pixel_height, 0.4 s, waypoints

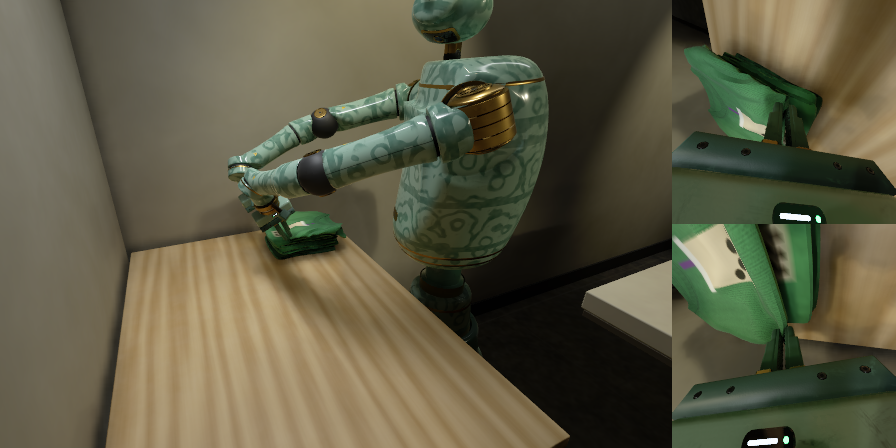R -225 471 1141, 30 88 36, -82 43 -37, 5. L -151 472 997, 30 88 37, -82 43 -37, 7. Base. Camera 560, 0 40 92, 100 0 0

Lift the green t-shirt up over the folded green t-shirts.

R267216084500500500495 L283235083500500500499 B500500500
